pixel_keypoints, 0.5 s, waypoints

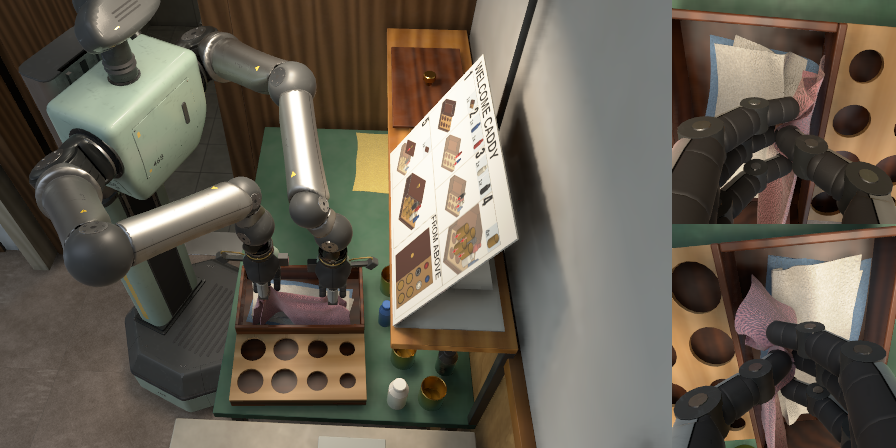R -157 146 1309, 0 61 80, 0 -80 61, 0, tips 0 -4 143, 23 -2 143, 0 12 148, -23 3 144. L -7 159 1311, -1 61 79, 0 79 -61, 0, tips 0 4 143, 23 0 142, 0 -12 148, -23 1 144. Base. Camera 2065, 0 -62 -78

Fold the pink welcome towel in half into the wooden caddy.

R426549516431599515433587515t500512493i500500501m500487494r500498499 L496556518496606516496595516t500487493i500500500m500514495r500501499 B500500500
